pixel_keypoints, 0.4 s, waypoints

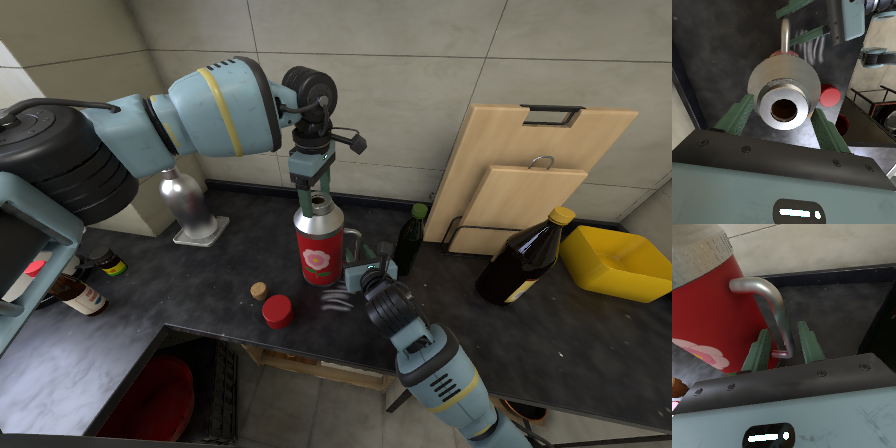R 55 72 587, -21 -40 89, 98 -15 16, 38. L -42 -54 499, 0 73 69, -37 64 -67, 81. Base. Head 3 43. Camera 568, 0 -73 -68

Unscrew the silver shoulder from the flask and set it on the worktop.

R532571546 L476385500470483500489444500 E499500
